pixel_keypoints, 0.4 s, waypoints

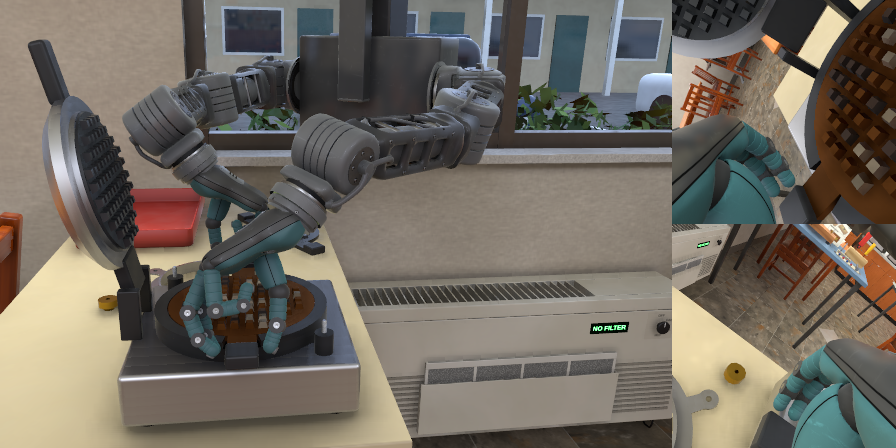R -135 46 877, -1 97 24, 99 -2 13, 43, tips 15 18 124, 24 76 125, 6 76 125, -10 40 66. L -98 122 624, 4 99 -13, 99 -2 14, 44, tips 15 -17 125, 24 -75 126, 6 -76 125, -10 -40 66. Base. Camera 1261, 2 -96 -29

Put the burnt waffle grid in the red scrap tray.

R405432503389554502424553501t500504500i500493500m500493500r500500499 L402512504428679502381684506t500493500i500510500m500508500r500500500 B500500500
